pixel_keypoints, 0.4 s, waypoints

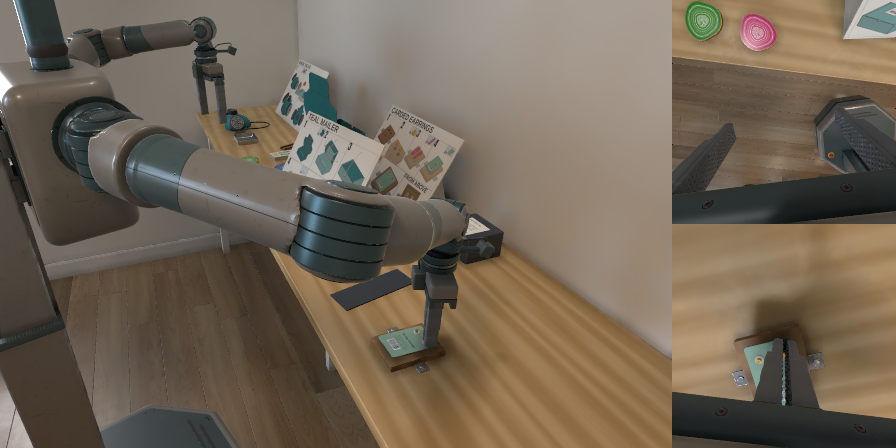R 184 221 937, 0 89 46, -1 46 -89, 5. L -399 -355 1563, 0 89 46, 61 36 -71, 128. Base. Camera 665, 0 -89 -46

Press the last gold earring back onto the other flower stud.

R598597501590663506593681496 L373280500 B500500500
